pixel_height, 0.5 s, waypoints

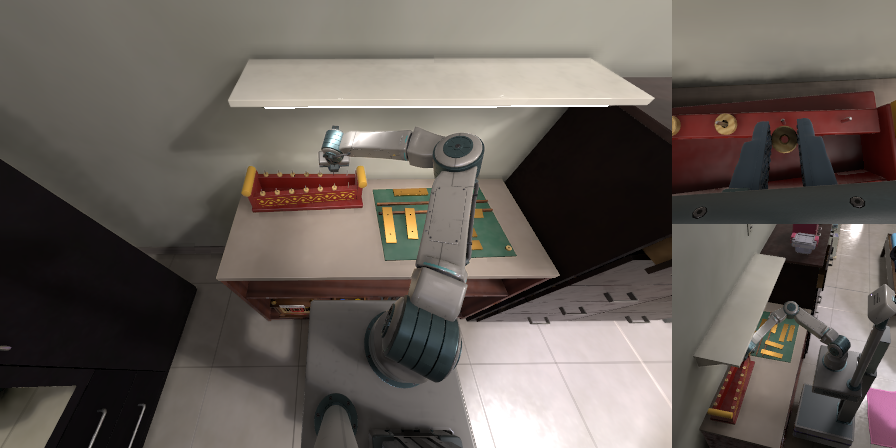R -9 626 713, -2 86 51, 100 -1 5, 20. Base. Camera 776, 0 82 57, 100 0 0

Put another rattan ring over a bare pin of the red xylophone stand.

R333167131500500500497 B500500500
